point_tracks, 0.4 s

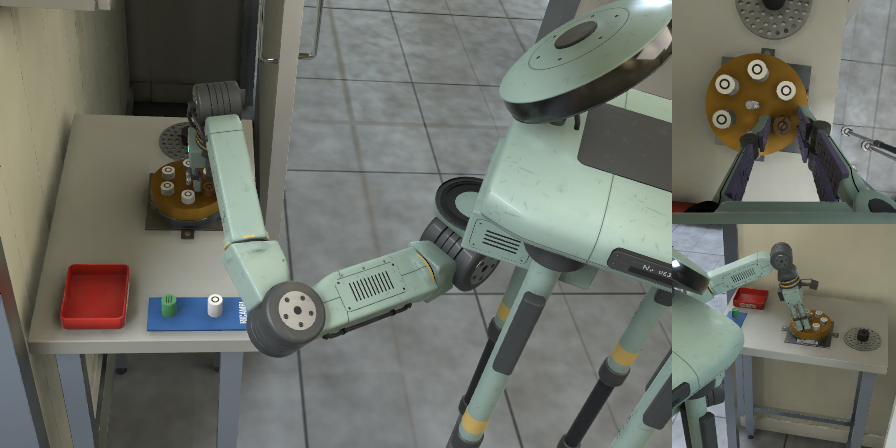R -232 -77 1484, -18 46 87, 97 -6 23, 34. Camera 1919, 12 -71 -69
0: (212.6, 146.0, 1.379)
1: (194.8, 181.9, 1.478)
2: (224.1, 180.6, 1.490)

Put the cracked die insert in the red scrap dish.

0: (212.6, 146.0, 1.379)
1: (200.3, 181.7, 1.480)
2: (218.7, 180.9, 1.488)
